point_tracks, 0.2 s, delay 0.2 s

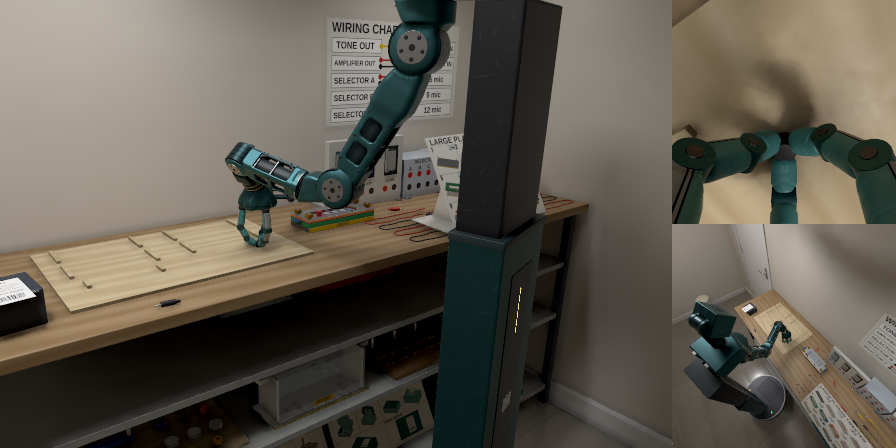R -207 45 1471, -2 96 29, -37 27 -89, 8, tips 0 -12 151, 11 6 151, -11 6 151. Base. Camera 503, 2 -96 -29
0: (256.5, 196.1, 1.436)
1: (260.0, 238.2, 1.484)
2: (254.8, 241.3, 1.458)
3: (0.000, -0.012, 0.151)
4: (0.011, 0.006, 0.151)
5: (-0.011, 0.006, 0.151)
base: (0.000, 0.000, 0.000)

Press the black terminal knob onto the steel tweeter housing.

0: (268.8, 173.4, 1.449)
1: (274.0, 214.8, 1.508)
2: (264.8, 219.7, 1.461)
3: (0.000, 0.017, 0.131)
4: (-0.024, -0.014, 0.118)
5: (0.025, -0.014, 0.118)
